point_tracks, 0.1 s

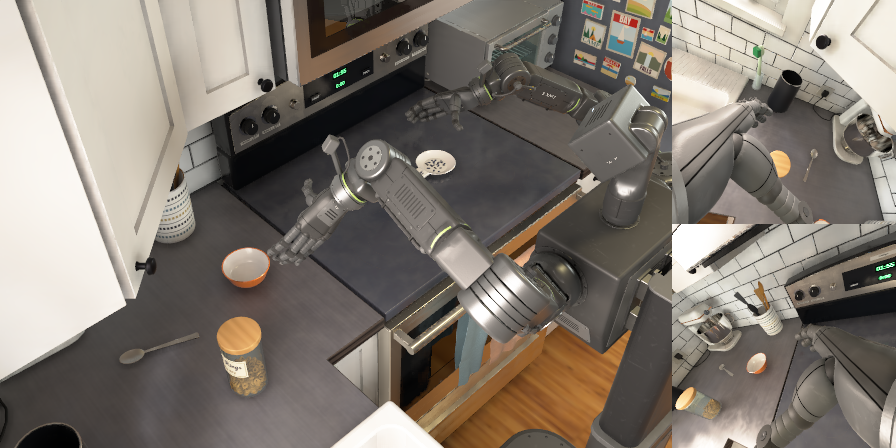R 207 -215 1582, -54 81 -20, -68 -29 67, 81, tips 13 -31 89, 17 110 90, 3 111 91, -11 111 88, -25 104 72. L -83 -10 1234, -63 3 78, 40 -84 36, 81, tips 12 31 89, 17 -110 89, 3 -111 91, -11 -111 88, -26 -104 71. Camera 1293, -4 -73 -68
0: (458.1, 81.9, 1.606)
1: (448.2, 129.3, 1.548)
2: (412.6, 120.0, 1.616)
3: (0.013, -0.031, 0.089)
4: (0.017, 0.110, 0.090)
5: (0.003, 0.111, 0.091)
6: (-0.011, 0.111, 0.088)
7: (-0.025, 0.104, 0.072)
10: (330.1, 214.0, 1.141)
11: (298.4, 192.3, 1.252)
12: (273.4, 242.1, 1.216)
13: (0.012, 0.031, 0.089)
14: (0.017, -0.110, 0.089)
15: (0.003, -0.111, 0.091)
16: (-0.011, -0.111, 0.088)
17: (-0.026, -0.104, 0.071)

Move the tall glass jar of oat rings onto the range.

0: (456.2, 89.8, 1.624)
1: (444.1, 129.0, 1.547)
2: (411.4, 127.0, 1.625)
5: (0.003, 0.110, 0.091)
7: (-0.026, 0.104, 0.070)
10: (318.4, 217.8, 1.172)
11: (290.6, 185.5, 1.276)
12: (270.0, 238.7, 1.262)
13: (0.013, 0.032, 0.089)
16: (-0.011, -0.111, 0.087)
17: (-0.026, -0.105, 0.070)
